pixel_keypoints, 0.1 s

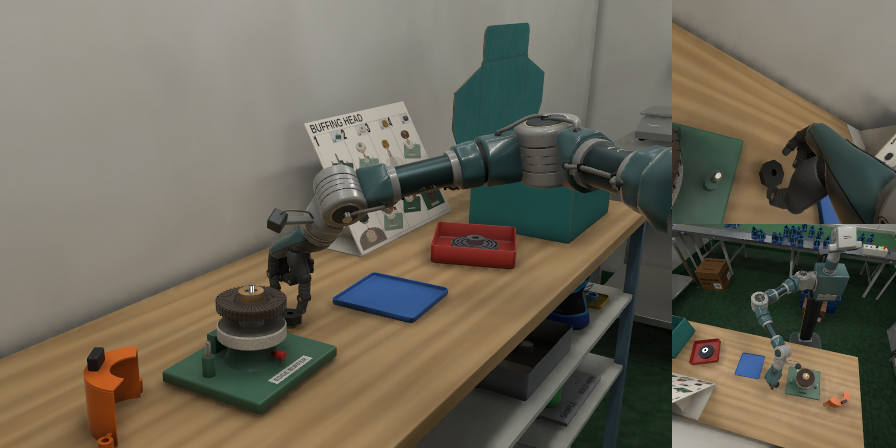R -77 123 1264, -2 96 28, -63 -23 74, 32, tips 15 15 124, 15 79 125, 7 44 74, -10 40 66, -21 39 59. Base. Camera 538, 1 -96 -29

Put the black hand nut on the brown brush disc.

R453518502463629500443613503t500501500i501500500m500500499r500500500l500500499 B500500500
